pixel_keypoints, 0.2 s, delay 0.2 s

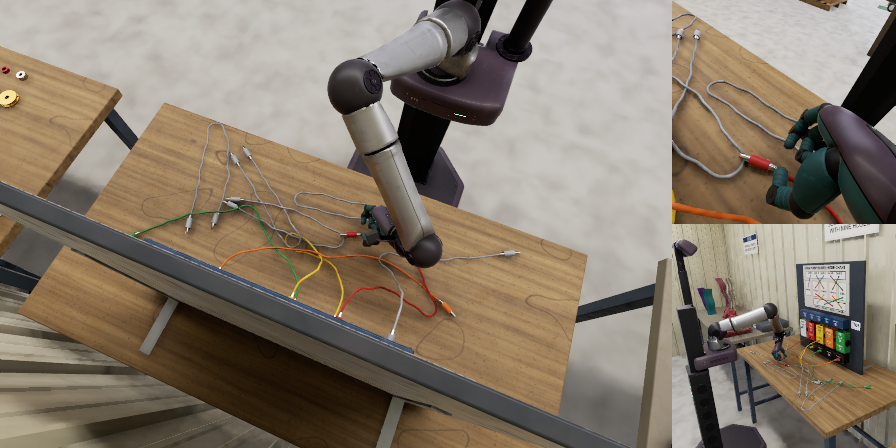R 69 17 1024, -46 34 82, -3 -93 37, 12, tips 18 28 106, 18 67 108, 7 43 74, -10 40 66, -21 39 59. Base. Camera 998, 0 -37 -93

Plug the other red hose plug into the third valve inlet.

R540492539516526533514505536t500500500i500501500m500500500r500500500l500500500
